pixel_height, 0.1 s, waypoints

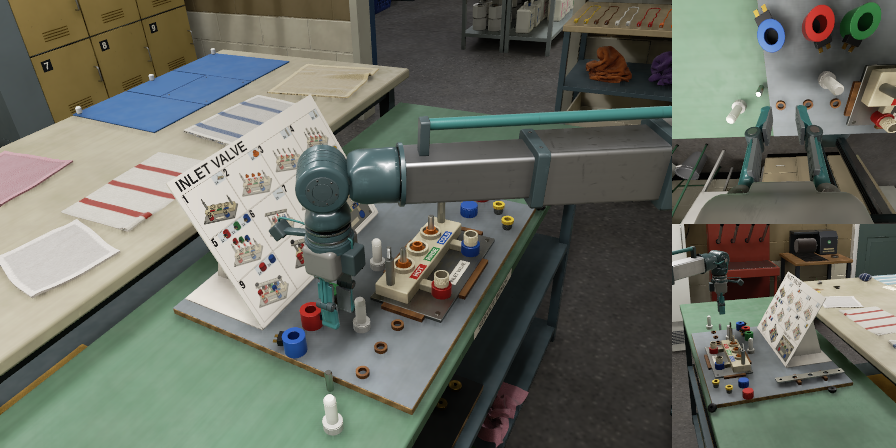R -50 582 661, 0 100 1, 53 -1 85, 30. Camera 709, -5 54 84, 100 9 0

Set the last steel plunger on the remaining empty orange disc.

R325338104500500500500
